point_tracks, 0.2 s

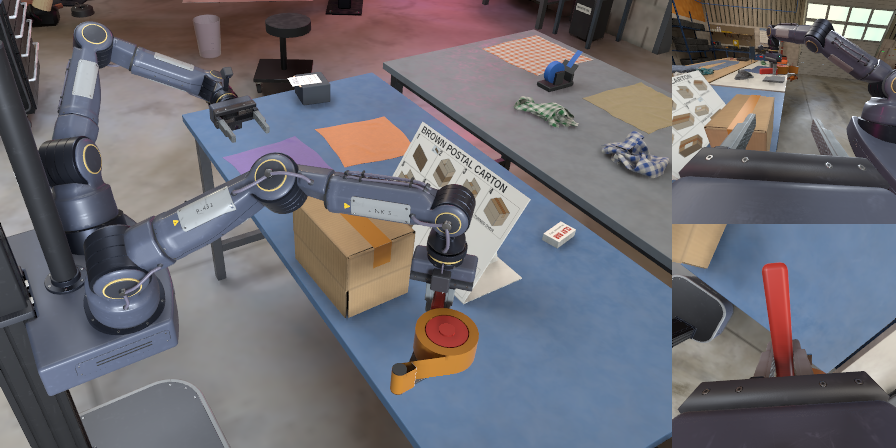R 191 154 1162, 0 79 61, 96 18 -23, 22. L -215 -227 1533, 51 63 -59, -86 31 -41, 80. Base. Camera 1083, 1 -79 -61
0: (444.3, 256.6, 1.089)
1: (426.0, 302.8, 1.167)
2: (448.2, 307.5, 1.158)
10: (228.3, 105.9, 1.603)
11: (229.4, 136.3, 1.512)
12: (266.4, 126.2, 1.553)
base: (0.000, 0.000, 0.000)

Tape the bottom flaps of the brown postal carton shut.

0: (443.6, 254.9, 1.089)
1: (431.2, 303.0, 1.163)
2: (441.9, 305.2, 1.159)
10: (227.8, 105.6, 1.603)
11: (228.9, 136.0, 1.512)
12: (265.9, 125.8, 1.553)
base: (0.002, -0.002, 0.000)
